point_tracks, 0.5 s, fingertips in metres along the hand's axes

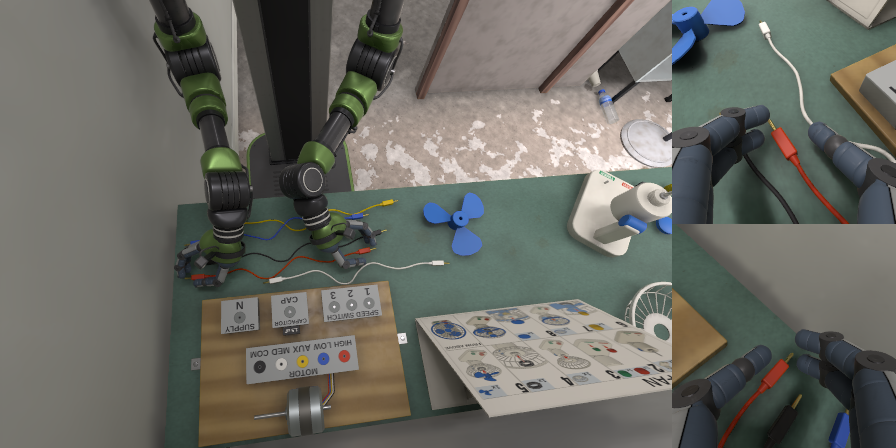R -322 116 712, -72 59 38, -68 -71 -19, 20, tips 0 -19 146, 12 18 147, -12 18 147. L 70 61 772, 75 38 55, -37 92 -13, 34, tips 0 29 146, 12 -20 147, -12 -23 147. Base. Camera 776, 6 -34 -94
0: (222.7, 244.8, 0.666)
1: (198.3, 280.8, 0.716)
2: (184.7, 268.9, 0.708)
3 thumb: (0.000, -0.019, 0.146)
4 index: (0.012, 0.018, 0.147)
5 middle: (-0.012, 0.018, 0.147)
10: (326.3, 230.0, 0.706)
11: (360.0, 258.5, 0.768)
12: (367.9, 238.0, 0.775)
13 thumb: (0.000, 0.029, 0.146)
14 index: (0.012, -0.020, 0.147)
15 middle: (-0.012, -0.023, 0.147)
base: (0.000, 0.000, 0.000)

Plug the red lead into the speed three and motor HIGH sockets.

0: (222.7, 245.0, 0.667)
1: (198.4, 281.0, 0.716)
2: (184.7, 269.0, 0.708)
10: (326.3, 233.8, 0.694)
11: (362.0, 255.1, 0.763)
12: (367.9, 240.4, 0.763)
13 thumb: (0.000, 0.019, 0.146)
14 index: (0.012, -0.017, 0.147)
15 middle: (-0.012, -0.018, 0.147)
